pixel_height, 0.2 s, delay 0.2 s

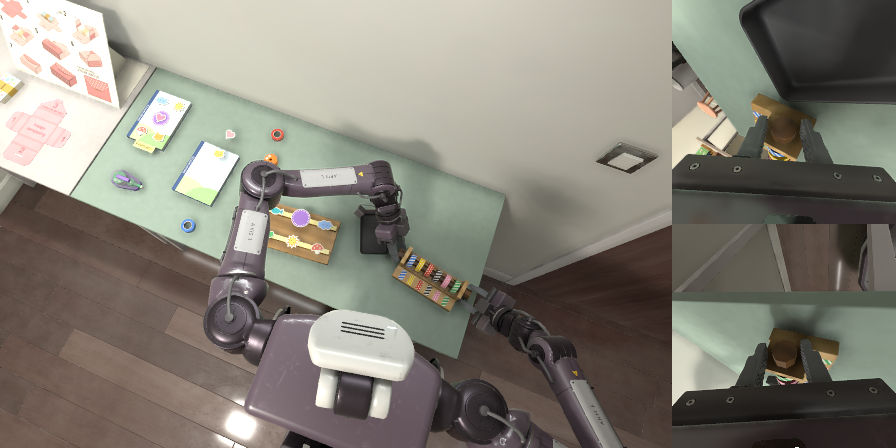R 381 1106 159, -32 78 55, -51 35 -79, 40. L 189 1107 283, 29 76 -58, 49 41 77, 39. Base. Camera 1151, 1 95 32, 100 -1 0

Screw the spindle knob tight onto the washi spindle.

R468295044541500474500 L398251044464500523500 B500500500
